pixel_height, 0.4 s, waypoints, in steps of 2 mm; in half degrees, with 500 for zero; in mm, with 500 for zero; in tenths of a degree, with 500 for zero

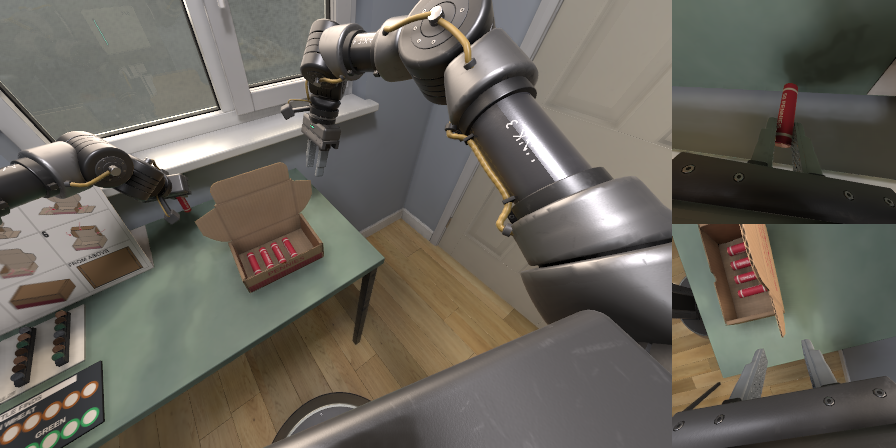R -57 380 549, -20 96 -17, -52 4 85, 44. L -455 463 533, -22 75 62, -95 -1 -32, 19. Base. Camera 1385, 0 74 67, 100 0 0

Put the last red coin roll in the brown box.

R314166503 L174207474476559509497 B500500500
